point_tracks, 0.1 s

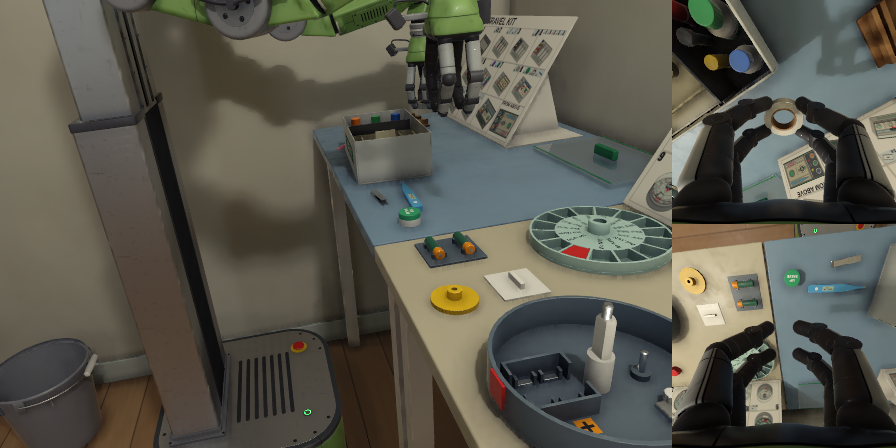R 170 -178 715, 10 90 42, -9 -41 91, 20, tips 18 -18 146, 18 18 146, -18 18 147, -18 -18 147. L 215 -297 1177, 11 90 41, 48 -41 77, 24, tips 19 19 146, 18 -20 146, -18 -22 146, -18 22 146. Base. Camera 1147, -11 -90 -41
0: (450.4, 13.3, 0.665)
1: (454.8, 104.4, 0.697)
2: (446.5, 99.4, 0.733)
3: (0.018, -0.018, 0.146)
4: (0.018, 0.018, 0.146)
5: (-0.018, 0.018, 0.147)
6: (-0.018, -0.018, 0.147)
10: (422.5, 47.9, 1.128)
11: (427.2, 98.2, 1.194)
12: (421.1, 102.1, 1.160)
13: (0.019, 0.019, 0.146)
14: (0.018, -0.020, 0.146)
15: (-0.018, -0.022, 0.146)
16: (-0.018, 0.022, 0.146)
base: (0.000, 0.000, 0.000)

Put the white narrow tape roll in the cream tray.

0: (450.2, 13.2, 0.665)
1: (454.7, 104.3, 0.697)
2: (446.4, 99.4, 0.733)
4: (0.018, 0.017, 0.146)
5: (-0.018, 0.018, 0.146)
6: (-0.018, -0.018, 0.146)
10: (414.0, 38.5, 1.097)
11: (419.0, 91.4, 1.156)
12: (412.4, 93.8, 1.137)
13: (0.019, 0.011, 0.144)
14: (0.018, -0.008, 0.142)
15: (-0.018, -0.010, 0.142)
16: (-0.018, 0.010, 0.142)
